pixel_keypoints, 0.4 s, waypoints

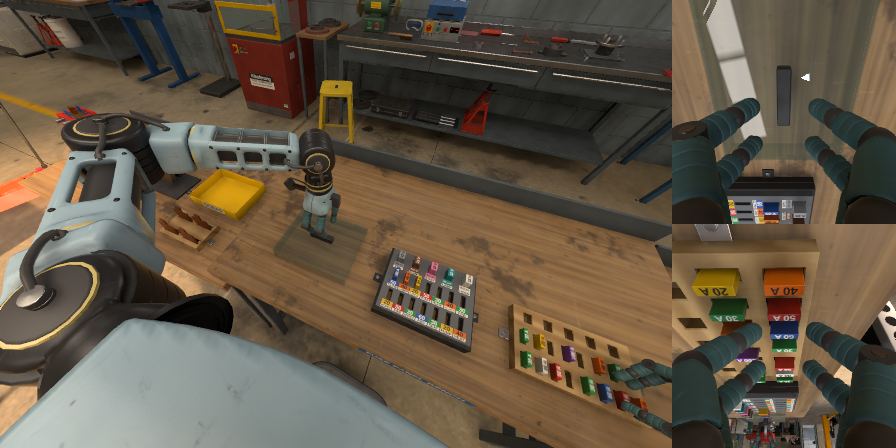R 547 316 410, -41 40 82, -41 72 -56, 34, tips 18 -25 131, 19 25 131, -19 24 131, -19 -25 131. L -36 0 599, 0 61 79, 42 -72 55, 38, tips 19 27 131, 19 -27 131, -19 -27 131, -19 27 131. Base. Camera 587, 0 -61 -79

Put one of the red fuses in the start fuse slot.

R882783550781735532787775545t500504500i500496500m500497500r500503500 L483450501489488497482508504t500500499i500500500m500500500r500501500 B500500500
